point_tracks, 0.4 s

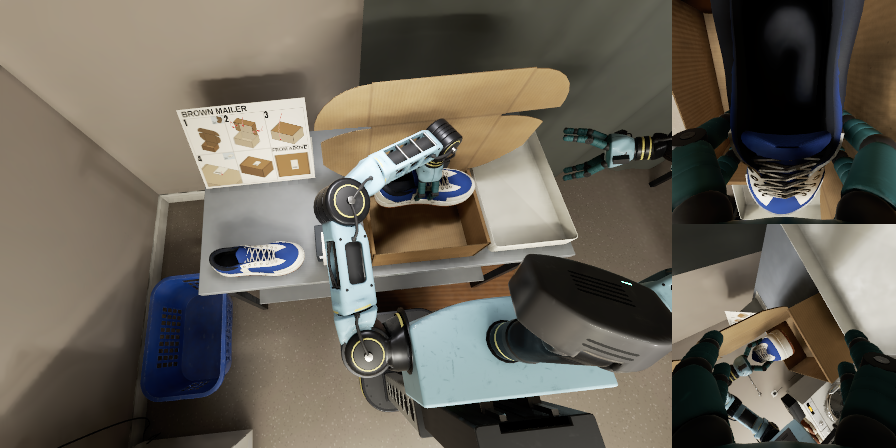R 658 -196 884, -80 -2 60, 40 72 56, 112, tips 19 -66 131, 19 66 131, -19 66 131, -19 -66 131. L 252 -118 929, 3 37 93, -10 -92 37, 74, tips 19 49 131, 19 -41 131, -19 -43 131, -19 51 132. Base. Camera 1060, -3 -37 -93
0: (625.5, 148.7, 0.811)
1: (568.2, 133.2, 0.847)
2: (567.5, 172.8, 0.920)
3: (0.019, -0.066, 0.131)
4: (0.019, 0.066, 0.131)
5: (-0.019, 0.066, 0.131)
6: (-0.019, -0.066, 0.131)
10: (430.0, 161.2, 0.817)
11: (416.6, 169.7, 0.946)
12: (422.9, 197.5, 0.912)
13: (0.019, 0.049, 0.131)
14: (0.019, -0.041, 0.131)
15: (-0.019, -0.043, 0.131)
16: (-0.019, 0.051, 0.132)
base: (0.000, 0.000, 0.000)

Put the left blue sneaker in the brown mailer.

0: (625.5, 148.7, 0.811)
1: (568.2, 133.2, 0.846)
2: (567.5, 172.8, 0.920)
4: (0.019, 0.067, 0.131)
10: (420.9, 172.0, 0.890)
11: (410.2, 180.5, 1.016)
12: (414.8, 202.5, 0.987)
13: (0.019, 0.026, 0.130)
14: (0.019, -0.005, 0.123)
15: (-0.019, -0.008, 0.124)
16: (-0.019, 0.014, 0.128)
